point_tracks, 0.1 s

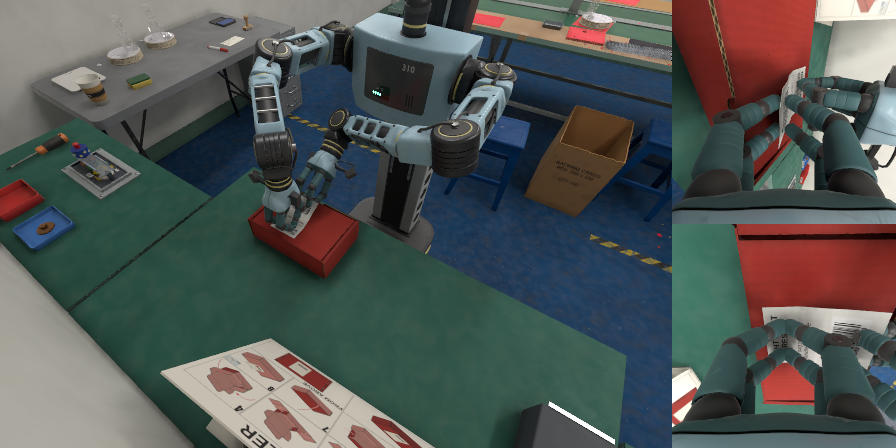R -125 -3 777, -1 65 76, 56 -63 54, 0, tips 19 -4 129, 19 6 129, -19 6 129, -19 -4 129. L -79 -62 809, -46 89 0, -31 -17 -93, 2, tips 19 8 131, 19 -10 130, -19 -9 131, -19 9 131. Base. Camera 1489, -1 -63 -78
0: (279.0, 186.6, 0.685)
1: (282.5, 224.4, 0.771)
2: (287.6, 219.4, 0.782)
3: (0.019, -0.004, 0.129)
4: (0.019, 0.006, 0.129)
5: (-0.019, 0.006, 0.129)
6: (-0.019, -0.004, 0.129)
10: (325.9, 158.7, 0.809)
11: (302.9, 198.3, 0.799)
12: (306.3, 200.3, 0.819)
13: (0.019, 0.008, 0.131)
14: (0.019, -0.010, 0.130)
15: (-0.019, -0.009, 0.131)
16: (-0.019, 0.009, 0.131)
base: (0.000, 0.000, 0.000)

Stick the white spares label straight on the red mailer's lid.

0: (279.3, 189.9, 0.692)
1: (282.9, 226.9, 0.778)
2: (288.0, 221.9, 0.789)
3: (0.019, 0.024, 0.110)
4: (0.019, -0.033, 0.097)
5: (-0.019, -0.033, 0.097)
6: (-0.019, 0.034, 0.096)
10: (325.7, 158.8, 0.809)
11: (301.5, 197.8, 0.792)
12: (307.1, 201.1, 0.825)
13: (0.019, 0.016, 0.131)
14: (0.019, -0.018, 0.130)
15: (-0.019, -0.018, 0.130)
16: (-0.019, 0.015, 0.131)
